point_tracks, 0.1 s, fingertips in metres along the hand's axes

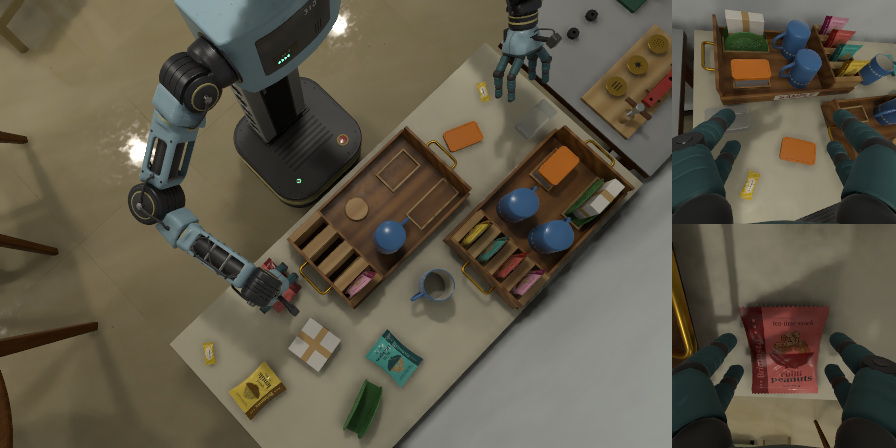R -156 167 1197, 1 14 99, -67 74 -10, 90, tips 19 -54 131, 19 53 132, -19 52 132, -19 -52 132. L 435 -325 1073, 23 77 59, -83 47 -30, 94, tips 19 55 131, 19 -55 131, -19 -55 131, -19 55 131. Base. Camera 2021, -1 -15 -99
0: (268.0, 286.7, 1.078)
1: (289.4, 271.2, 1.202)
2: (260.6, 302.9, 1.191)
3 thumb: (0.019, -0.054, 0.131)
4 index: (0.019, 0.053, 0.132)
5 middle: (-0.019, 0.052, 0.132)
6 ring: (-0.019, -0.052, 0.132)
10: (521.9, 31.6, 1.002)
11: (503.5, 93.4, 1.057)
12: (538.2, 74.8, 1.090)
13 thumb: (0.019, 0.055, 0.131)
14 index: (0.019, -0.055, 0.131)
15 middle: (-0.019, -0.055, 0.131)
16 ring: (-0.019, 0.055, 0.131)
base: (0.000, 0.000, 0.000)

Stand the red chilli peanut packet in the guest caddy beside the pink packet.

0: (269.1, 286.3, 1.095)
1: (290.5, 270.9, 1.220)
2: (261.2, 303.2, 1.208)
3 thumb: (0.019, -0.055, 0.131)
4 index: (0.019, 0.055, 0.132)
5 middle: (-0.019, 0.055, 0.131)
6 ring: (-0.019, -0.055, 0.131)
10: (521.9, 31.5, 1.002)
11: (503.4, 93.4, 1.057)
12: (538.2, 74.7, 1.091)
